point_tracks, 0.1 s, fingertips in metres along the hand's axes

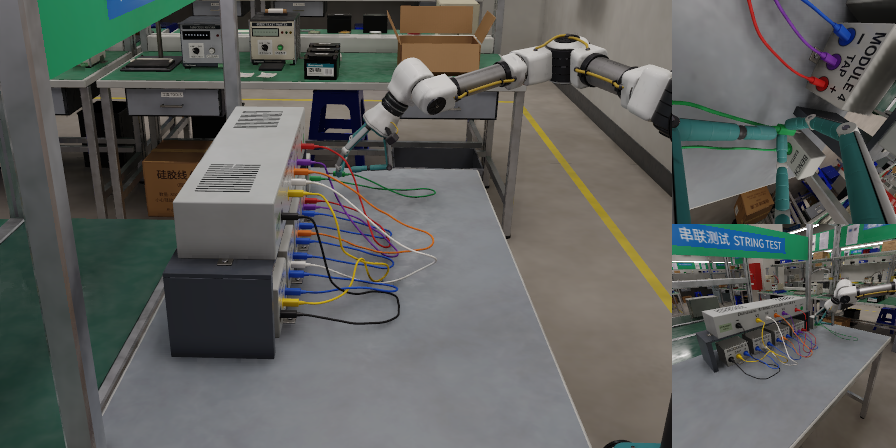R 13 -124 1794, -57 71 43, -80 -59 -8, 12, tips 0 -16 168, 9 2 197, -11 3 198. Base. Camera 1460, 0 -92 -40
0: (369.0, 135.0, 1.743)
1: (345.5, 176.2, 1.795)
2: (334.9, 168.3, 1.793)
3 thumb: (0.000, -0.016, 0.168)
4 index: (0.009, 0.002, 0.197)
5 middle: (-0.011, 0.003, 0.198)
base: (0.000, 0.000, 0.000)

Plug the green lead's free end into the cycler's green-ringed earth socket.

0: (372.2, 111.4, 1.688)
1: (345.8, 154.1, 1.734)
2: (338.8, 149.3, 1.731)
4 index: (-0.001, 0.002, 0.193)
5 middle: (0.000, 0.001, 0.195)
